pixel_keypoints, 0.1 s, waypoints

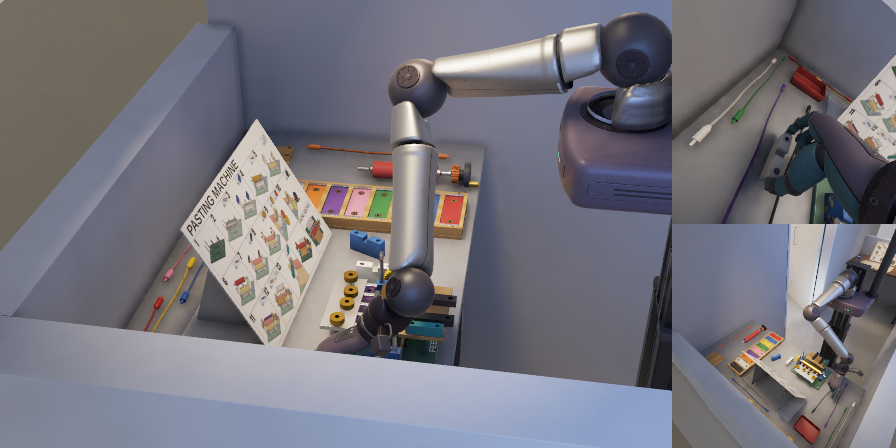R 1 288 1606, 0 90 44, -98 -9 18, 48, tips 15 4 125, 15 88 125, 6 45 63, -10 43 56, -22 42 51. Base. Camera 1156, -3 -84 -54

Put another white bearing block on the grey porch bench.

R500666499522761499479753500t500497500i500504500m500499500r499500500l500500500 B500500500
